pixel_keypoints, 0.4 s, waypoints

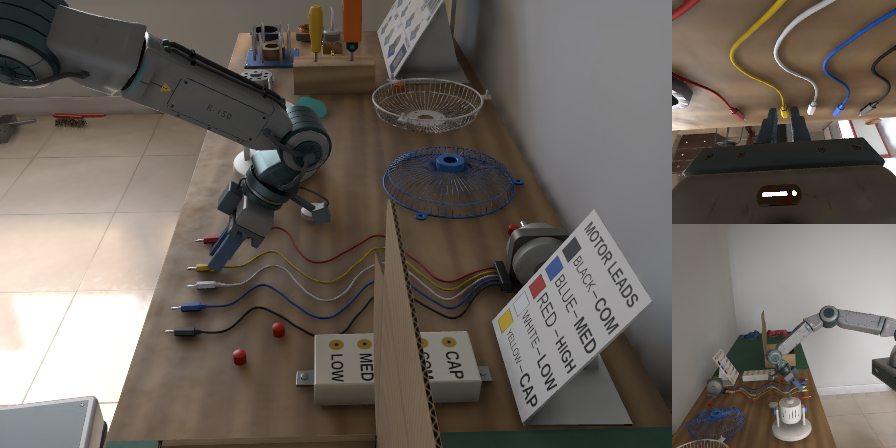R -173 47 972, -56 72 40, 8 53 -84, 19. Camera 589, -1 -84 -54

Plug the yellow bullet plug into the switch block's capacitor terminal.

R415468506375545506373568506
